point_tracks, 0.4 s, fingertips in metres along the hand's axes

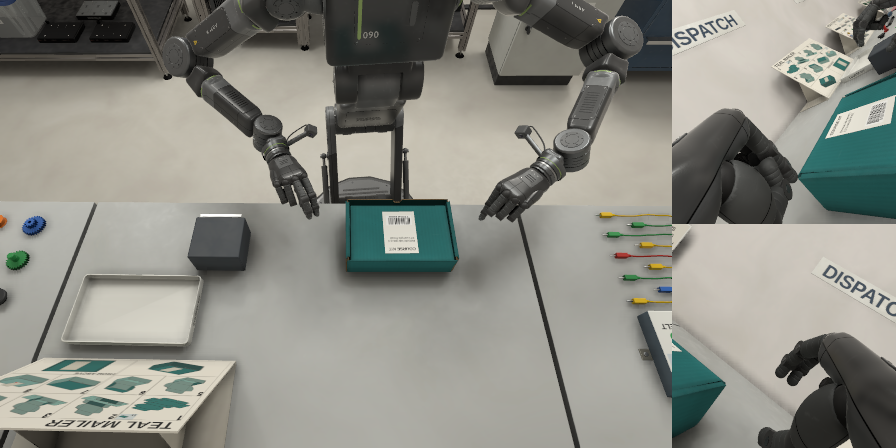R -62 -30 903, 33 93 19, 25 11 -96, 51, tips 15 14 124, 24 80 125, 6 80 125, -10 41 66, -22 39 59. L 329 -17 881, -46 70 55, 69 -11 72, 0, tips 21 -44 81, 18 -48 125, 6 -43 75, -10 -40 66, -22 -39 60. Base. Camera 1740, -2 -51 -86
0: (289.3, 159.0, 0.880)
1: (304.9, 208.5, 0.937)
2: (310.9, 210.9, 0.868)
3 thumb: (0.015, 0.014, 0.124)
4 index: (0.024, 0.080, 0.125)
5 middle: (0.006, 0.080, 0.125)
6 ring: (-0.010, 0.041, 0.066)
7 little: (-0.022, 0.039, 0.059)
10: (522.6, 173.4, 0.816)
11: (485.6, 214.7, 0.888)
12: (481.9, 215.6, 0.874)
13 thumb: (0.021, -0.044, 0.081)
14 index: (0.018, -0.048, 0.125)
15 middle: (0.006, -0.043, 0.075)
16 ring: (-0.010, -0.040, 0.066)
17 little: (-0.022, -0.039, 0.060)
base: (0.000, 0.000, 0.000)

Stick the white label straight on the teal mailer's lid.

0: (289.1, 159.1, 0.880)
1: (304.8, 208.6, 0.937)
2: (310.7, 211.0, 0.868)
3 thumb: (0.015, 0.013, 0.124)
7 little: (-0.021, 0.039, 0.059)
10: (521.5, 174.0, 0.816)
11: (484.7, 215.3, 0.888)
12: (480.9, 216.2, 0.874)
13 thumb: (0.021, -0.045, 0.081)
